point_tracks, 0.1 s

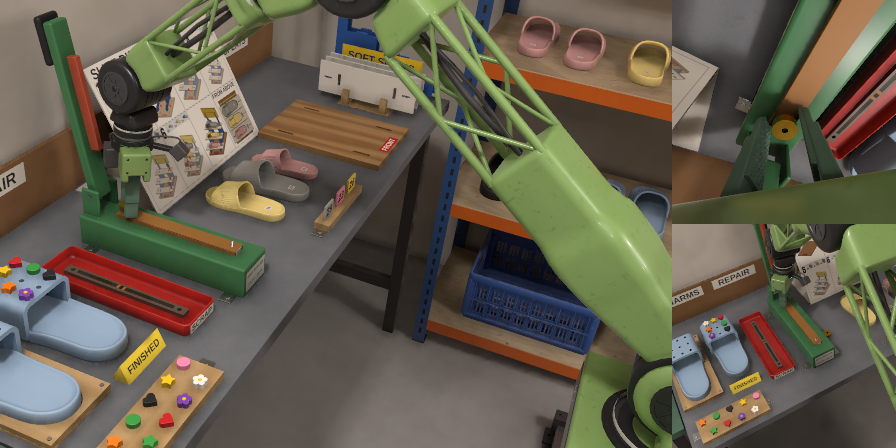R -365 -25 1378, -18 84 51, 35 54 -77, 34. Camera 834, 10 -84 -54
0: (131.1, 148.4, 1.317)
1: (125.8, 201.0, 1.399)
2: (130.2, 217.1, 1.358)

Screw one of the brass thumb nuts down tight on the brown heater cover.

0: (131.2, 149.3, 1.317)
1: (127.6, 203.9, 1.394)
2: (128.4, 215.2, 1.364)
